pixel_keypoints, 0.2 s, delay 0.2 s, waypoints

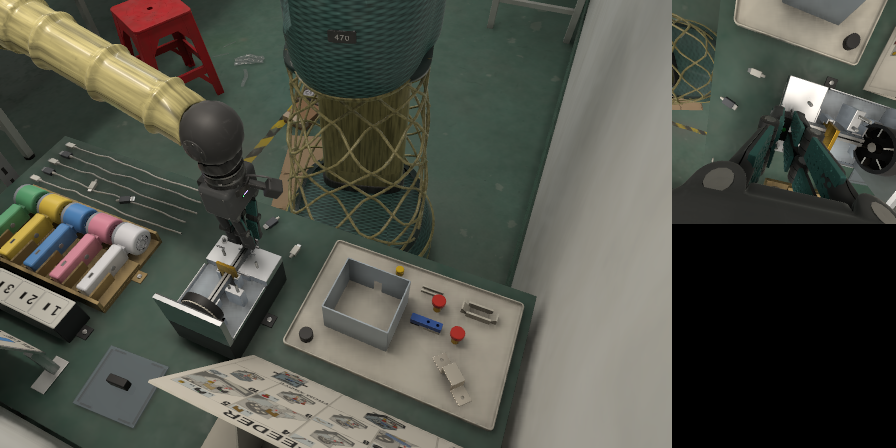R -160 15 857, 4 61 79, -41 73 -54, 11. Base. Camera 815, -4 -61 -79

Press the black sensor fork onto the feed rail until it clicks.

R395447507412509503406522510 B500500501
